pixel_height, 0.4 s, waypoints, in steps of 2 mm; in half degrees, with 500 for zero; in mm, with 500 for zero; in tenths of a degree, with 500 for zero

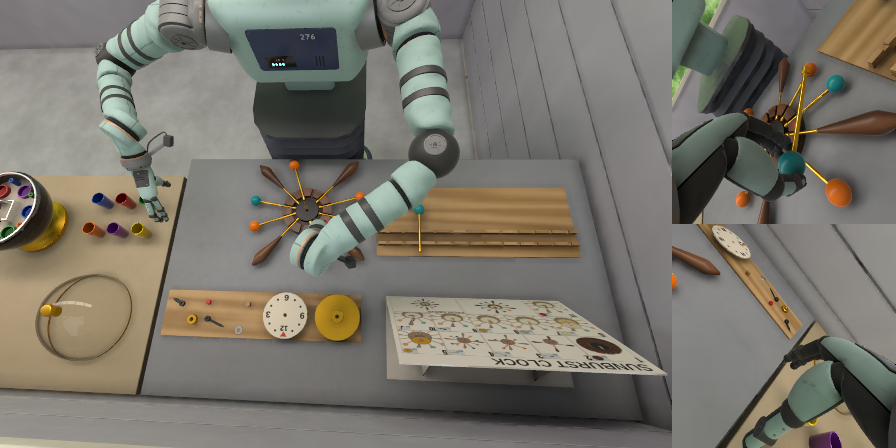R -495 778 371, -1 100 0, 7 0 -100, 81, tips 13 -10 103, 18 89 104, 3 90 105. L -90 794 253, -13 99 -11, 2 -11 -99, 21, tips 13 -22 104, 21 -56 106, 5 -55 105. Base. Camera 1619, -6 93 36, 100 6 0

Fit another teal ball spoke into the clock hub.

R165200420 L291256401499438501485t502481494i498511497m499507497 B500500500
